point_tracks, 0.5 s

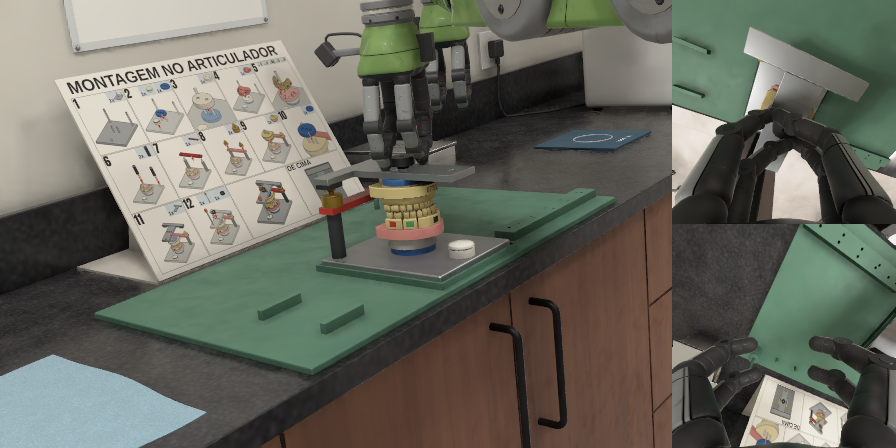R 169 -171 1295, 13 96 25, -20 27 -94, 51, tips 19 -34 133, 18 33 133, -18 34 133, -18 -33 133. L 78 -82 1029, 13 96 25, 36 -28 89, 0, tips 20 -6 141, 18 -12 148, -18 5 142, -18 12 148. Base. Camera 327, -13 -96 -25
0: (442.9, 22.7, 1.265)
1: (452.7, 102.5, 1.329)
2: (449.0, 109.8, 1.262)
3: (0.019, -0.034, 0.133)
4: (0.018, 0.033, 0.133)
5: (-0.018, 0.034, 0.133)
6: (-0.018, -0.033, 0.133)
10: (390.6, 48.5, 0.999)
11: (404.6, 151.0, 1.038)
12: (399.4, 154.6, 1.020)
13: (0.020, -0.006, 0.141)
14: (0.018, -0.012, 0.148)
15: (-0.018, 0.005, 0.142)
16: (-0.018, 0.012, 0.148)
base: (0.000, 0.000, 0.000)

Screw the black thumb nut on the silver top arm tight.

0: (442.5, 23.1, 1.266)
1: (452.3, 102.9, 1.329)
2: (448.7, 110.1, 1.263)
3: (0.019, -0.033, 0.133)
4: (0.018, 0.033, 0.132)
6: (-0.018, -0.033, 0.132)
10: (389.5, 49.4, 1.001)
11: (409.2, 150.2, 1.044)
12: (392.6, 157.0, 1.016)
13: (0.020, 0.023, 0.146)
14: (0.018, -0.024, 0.146)
15: (-0.018, -0.024, 0.146)
16: (-0.018, 0.024, 0.146)
